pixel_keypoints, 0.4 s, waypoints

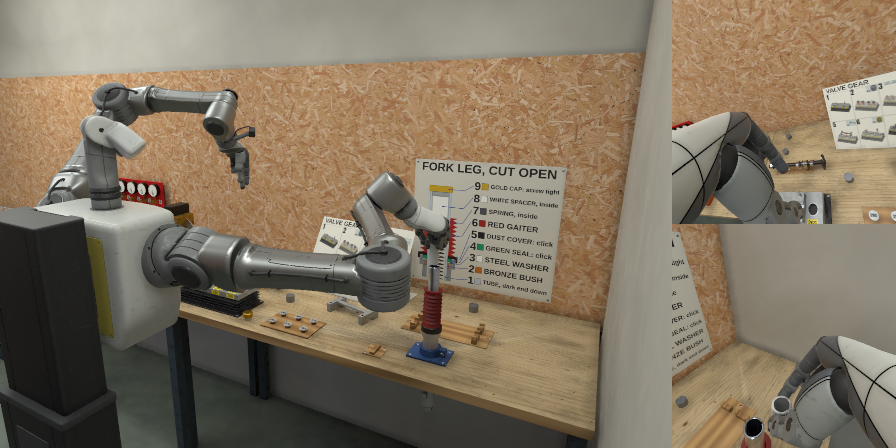R 266 58 1290, 17 71 69, 94 9 -32, 8, tips 16 35 134, 17 69 135, 7 48 68, -11 47 60. L -285 -131 1487, 11 95 29, -2 30 -95, 21, tips 14 -25 134, 16 -77 135, 6 -47 80, -11 -44 71. Base. Camera 741, 0 -97 -26

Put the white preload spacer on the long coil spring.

R596480527594527524601527526t499508498i501492498r500500500 L402380500407440497410434503t500500500i500500500m500500500r500500500 B500500500
